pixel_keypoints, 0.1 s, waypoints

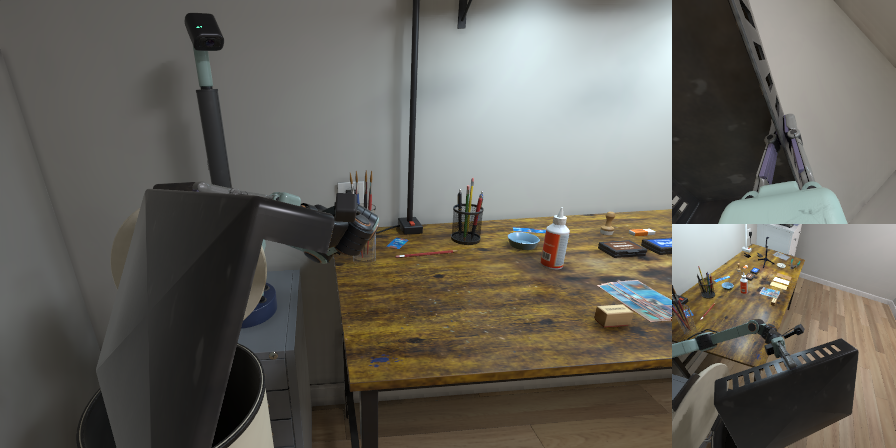R -132 -27 393, -76 -20 -61, 21 -98 6, 3. Camera 458, -4 -93 -36

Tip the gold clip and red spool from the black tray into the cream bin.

R468496504374473504379447504
